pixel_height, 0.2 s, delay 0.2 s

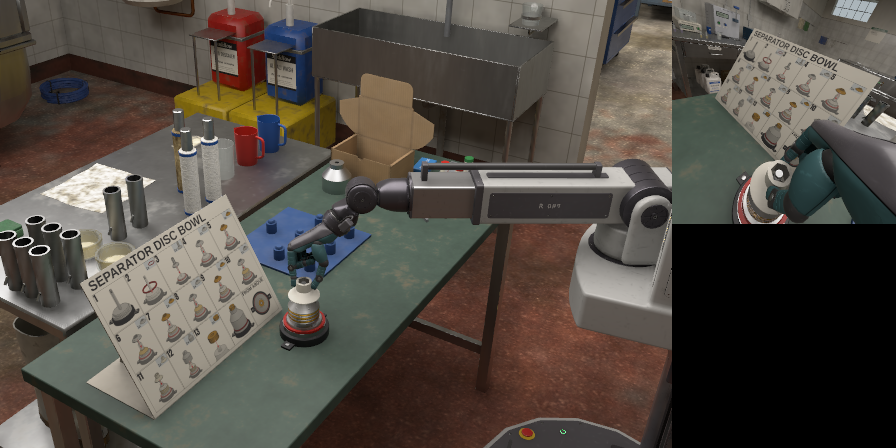R -62 943 1354, -6 94 -34, -98 0 19, 12, tips 15 23 122, 15 66 123, 7 32 70, -7 29 64, -17 31 57. Base. Camera 1077, 1 51 86, 100 -1 0

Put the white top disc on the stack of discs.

R302284126500500500488t501514496i502486497m500500500r500500499l500500501
